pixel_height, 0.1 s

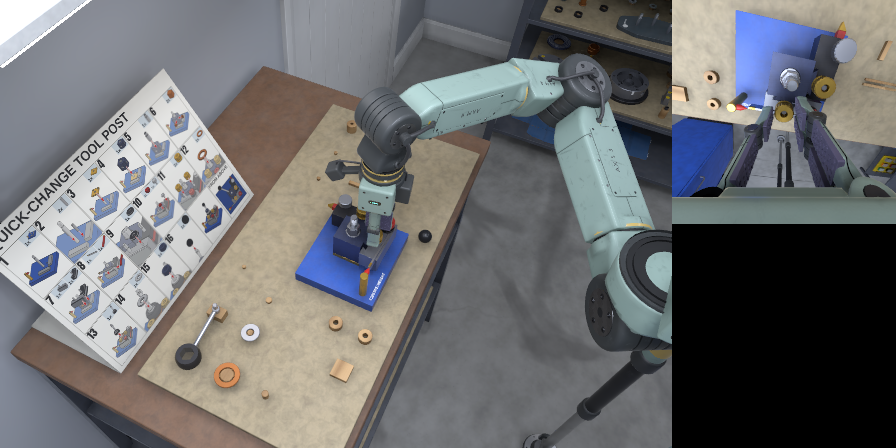R 78 782 570, 1 100 0, 27 0 96, 27. Base. Camera 906, 1 80 60, 100 -1 0

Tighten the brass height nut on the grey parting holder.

R375228125500476500487 B500500500
